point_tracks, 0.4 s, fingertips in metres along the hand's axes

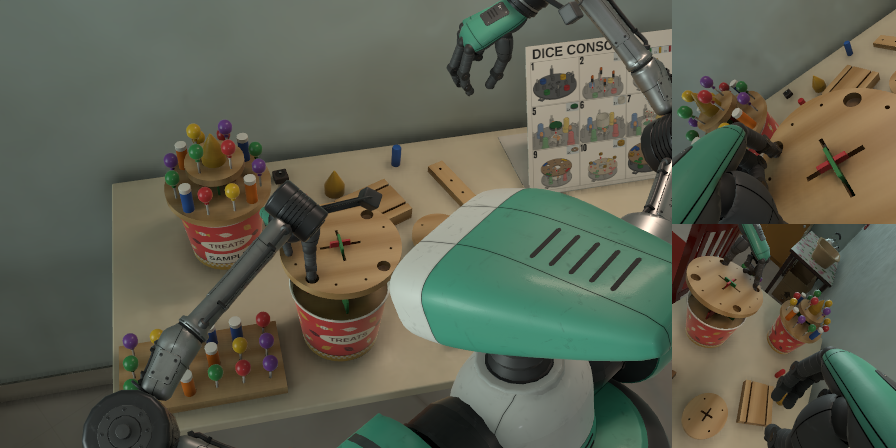R 234 -230 1264, 1 68 73, -98 16 -13, 22, tips 15 28 125, 24 65 126, 7 65 126, -10 40 66, -22 40 59. L -48 39 1191, 6 68 73, 23 70 -67, 57, tips 14 3 125, 16 -95 127, 6 -44 65, -10 -45 114, -21 -40 52. Base. Camera 1126, 0 -68 -73
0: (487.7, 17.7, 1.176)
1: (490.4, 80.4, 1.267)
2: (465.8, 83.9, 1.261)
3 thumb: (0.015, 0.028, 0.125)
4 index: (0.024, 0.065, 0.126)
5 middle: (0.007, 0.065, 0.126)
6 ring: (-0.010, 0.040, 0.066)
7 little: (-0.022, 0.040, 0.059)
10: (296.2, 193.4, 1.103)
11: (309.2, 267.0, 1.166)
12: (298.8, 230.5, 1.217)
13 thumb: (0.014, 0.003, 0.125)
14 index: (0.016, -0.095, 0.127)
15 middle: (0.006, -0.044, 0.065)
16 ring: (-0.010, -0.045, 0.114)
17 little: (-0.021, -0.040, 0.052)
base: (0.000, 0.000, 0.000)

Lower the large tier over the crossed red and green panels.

0: (487.9, 17.7, 1.176)
1: (490.5, 80.4, 1.267)
2: (465.9, 83.9, 1.261)
7 little: (-0.021, 0.040, 0.059)
10: (295.4, 198.0, 1.111)
11: (307.4, 267.6, 1.177)
12: (299.0, 238.4, 1.219)
13 thumb: (0.017, -0.037, 0.124)
14 index: (0.017, -0.058, 0.126)
16 ring: (-0.011, -0.049, 0.117)
